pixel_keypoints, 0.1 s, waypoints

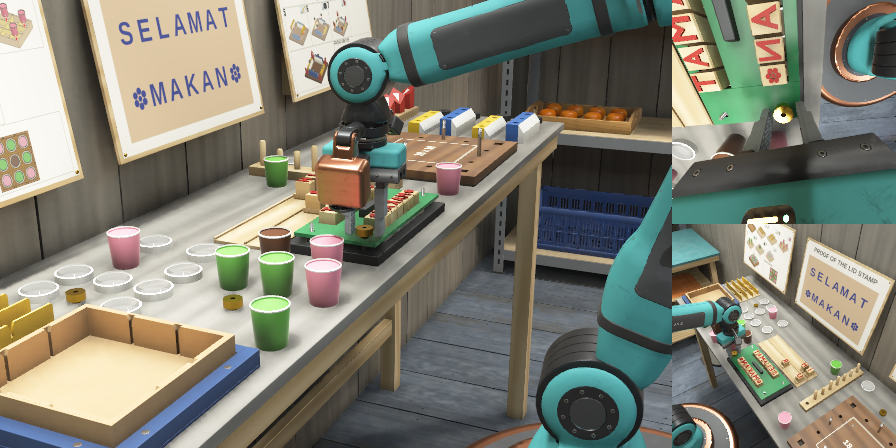R 42 3 1283, 2 95 31, 95 9 -30, 33. Camera 455, -1 -95 -31

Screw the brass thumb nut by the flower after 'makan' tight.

R527381500511506485543498515
